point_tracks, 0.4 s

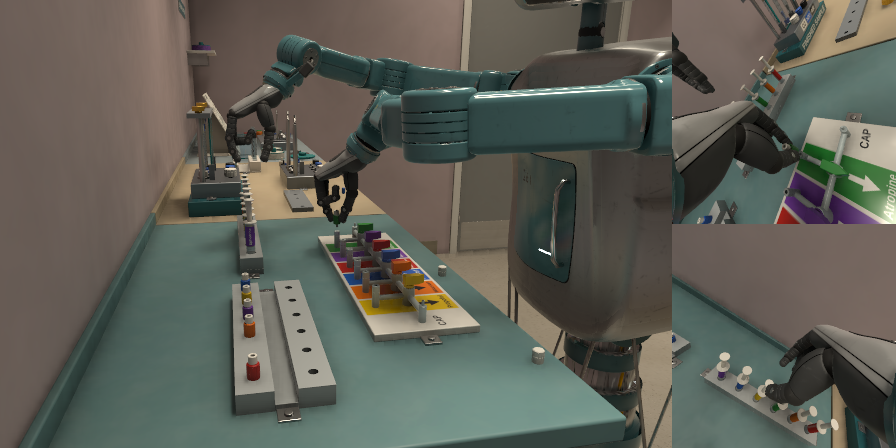R -162 -131 1018, 5 100 3, -98 5 -19, 21, tips 15 22 124, 15 72 125, 6 44 74. L 0 -16 1039, 1 96 27, 91 10 -39, 1, tips 19 -36 124, 18 -58 125, 6 -45 63. Base. Camera 335, 0 -96 -26
0: (246.4, 90.9, 1.015)
1: (260.5, 154.0, 1.022)
2: (238.7, 154.6, 1.014)
3: (0.015, 0.022, 0.124)
4: (0.015, 0.072, 0.125)
5: (0.006, 0.044, 0.074)
10: (334.7, 153.2, 1.007)
11: (340.0, 215.4, 1.035)
12: (330.3, 214.4, 1.043)
13: (0.019, -0.036, 0.124)
14: (0.018, -0.058, 0.125)
15: (0.006, -0.045, 0.063)
base: (0.000, 0.000, 0.000)

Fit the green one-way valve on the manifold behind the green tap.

0: (246.4, 90.9, 1.015)
1: (260.6, 154.0, 1.022)
2: (238.6, 154.6, 1.014)
3: (0.015, 0.022, 0.125)
5: (0.006, 0.044, 0.075)
10: (334.9, 158.7, 1.010)
11: (340.2, 220.7, 1.037)
12: (330.5, 219.6, 1.046)
13: (0.022, -0.060, 0.114)
14: (0.020, -0.035, 0.114)
